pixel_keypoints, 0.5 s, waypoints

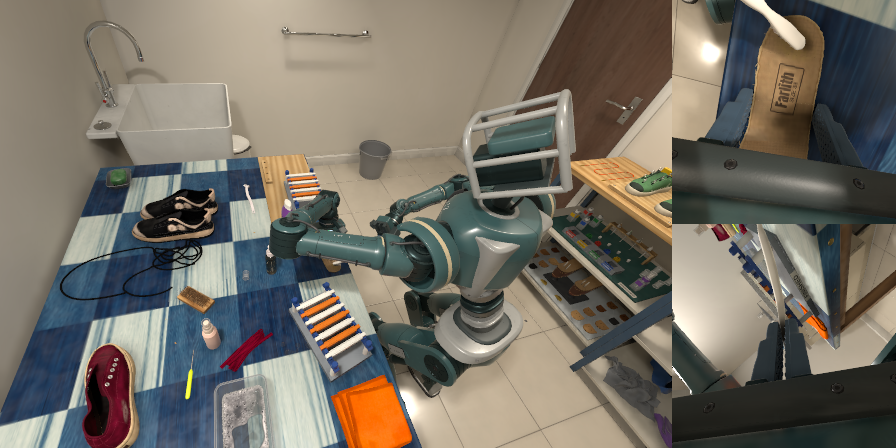R 126 96 1027, -52 72 -45, 40 67 62, 5. L -28 102 1103, -2 87 50, -94 16 -31, 60. Base. Camera 1594, 10 -72 -69

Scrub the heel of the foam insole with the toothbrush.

R551505507535542510537546504 L491498500482544502501538498 B500500500
